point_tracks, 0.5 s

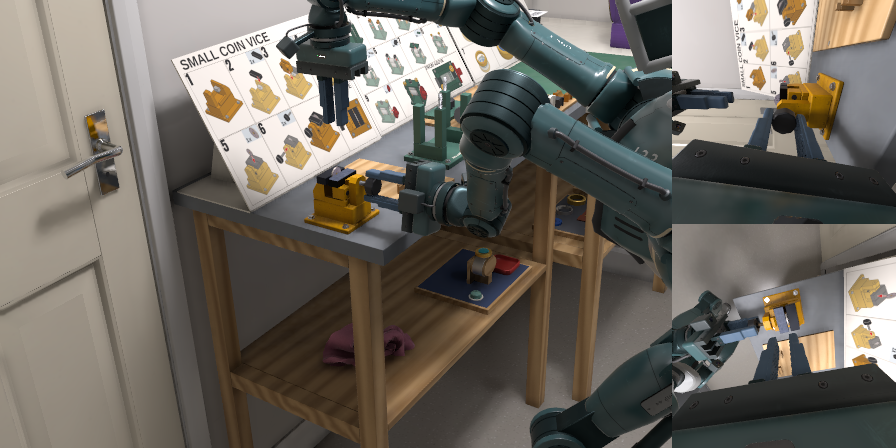R -1 -177 1352, 7 90 43, -80 -21 57, 16. L 62 -63 1360, -80 -22 57, -5 95 30, 30. Base. Camera 621, -6 -90 -44
0: (329.3, 43.2, 1.300)
1: (343.2, 117.1, 1.342)
2: (325.9, 114.1, 1.362)
10: (435.4, 199.7, 1.292)
11: (371.7, 199.7, 1.367)
12: (373.7, 170.3, 1.352)
base: (0.000, 0.000, 0.000)

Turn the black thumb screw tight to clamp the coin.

0: (329.3, 43.0, 1.300)
1: (343.3, 117.0, 1.342)
2: (325.9, 114.0, 1.362)
10: (435.8, 199.2, 1.293)
11: (373.1, 202.5, 1.373)
12: (374.0, 165.1, 1.349)
